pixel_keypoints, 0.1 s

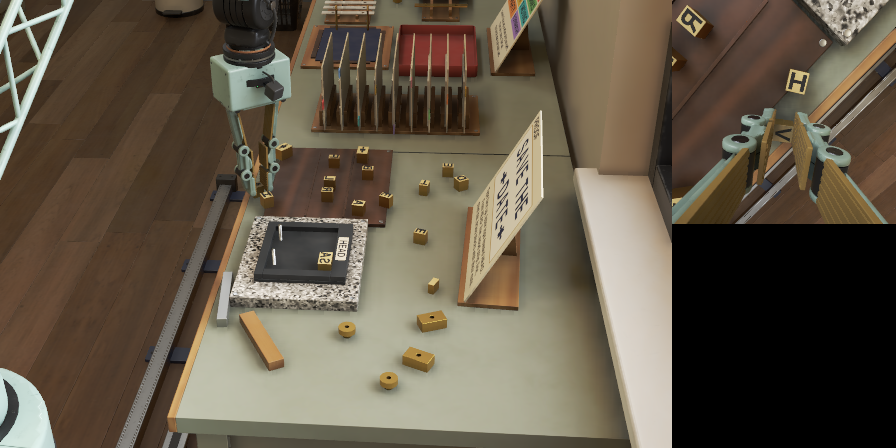R -144 -83 1883, 2 86 51, -87 27 -41, 20. Base. Camera 923, -2 -86 -51

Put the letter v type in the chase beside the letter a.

R417336497429422496414428498 B500500500
